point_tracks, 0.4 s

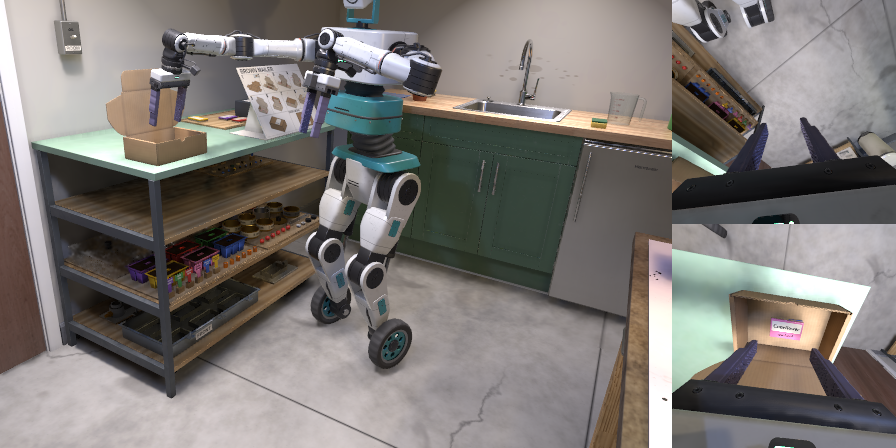R -565 -346 1704, -27 85 46, -48 30 -83, 98. L -79 -273 1511, -26 94 24, 52 34 -78, 60. Base. Camera 1307, 5 -93 -37
0: (169.0, 83.5, 1.649)
1: (177.7, 116.4, 1.753)
2: (151.0, 121.0, 1.655)
10: (318.4, 89.4, 1.483)
11: (314.9, 133.0, 1.480)
12: (301.7, 127.5, 1.542)
base: (0.000, 0.000, 0.000)

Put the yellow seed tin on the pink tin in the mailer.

0: (189.8, 76.5, 1.714)
1: (194.4, 108.9, 1.811)
2: (173.3, 111.9, 1.727)
10: (318.4, 89.4, 1.483)
11: (314.9, 132.9, 1.480)
12: (301.8, 127.5, 1.542)
